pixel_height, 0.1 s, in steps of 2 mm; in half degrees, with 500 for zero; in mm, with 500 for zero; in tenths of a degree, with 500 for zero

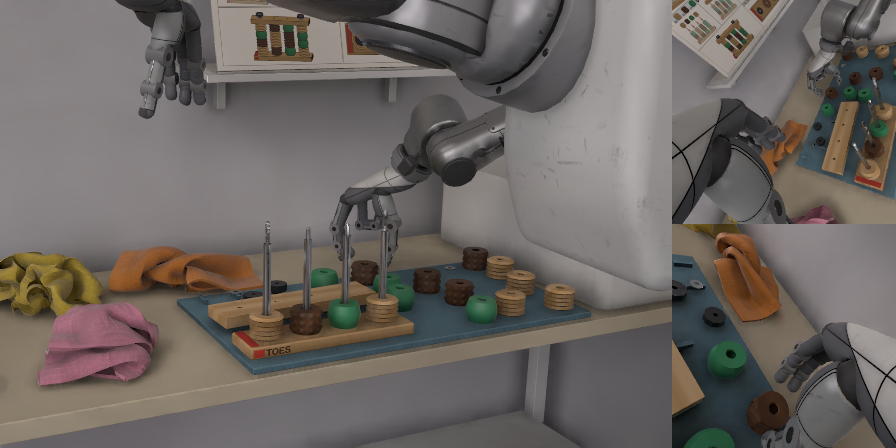R 58 433 1489, 0 100 0, -85 0 53, 51, tips 13 17 134, 26 84 135, 7 84 135, -11 44 71. L -178 158 1143, 0 100 0, -21 0 -98, 104, tips 9 10 133, 25 -112 135, 6 -113 135, -11 -113 131. Base. Camera 1288, 1 25 97, 100 -3 0

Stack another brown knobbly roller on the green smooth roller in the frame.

R363264419500500500481t502510501i500489500m500490500r500500500 L173099565 B500500500
